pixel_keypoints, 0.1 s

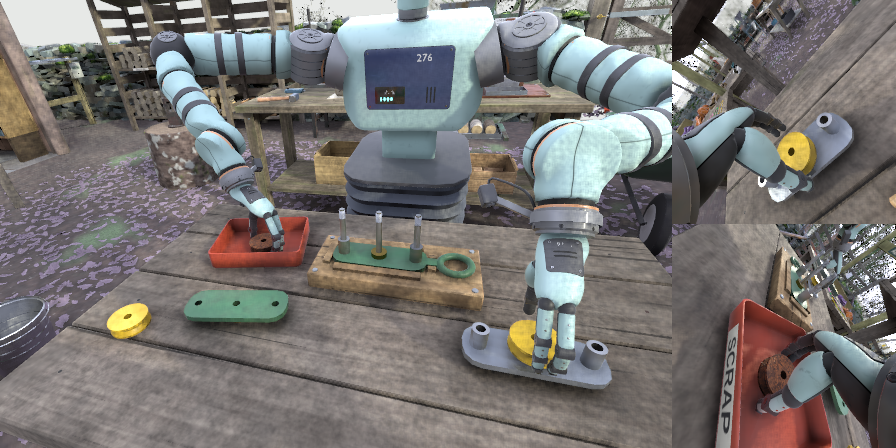R -139 34 674, 1 91 42, 73 28 -63, 66, tips 13 -1 105, 18 78 105, 3 78 105. L 230 125 392, 7 86 50, 28 -50 82, 72, tips 13 3 105, 18 -82 105, 3 -82 105. Base. Camera 377, -7 -86 -50

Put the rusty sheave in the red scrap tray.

R421428488415506492443527485t500500501i500502500m500503500 L726531500691617504707714495t500500500i500500500m500500500 B500500500
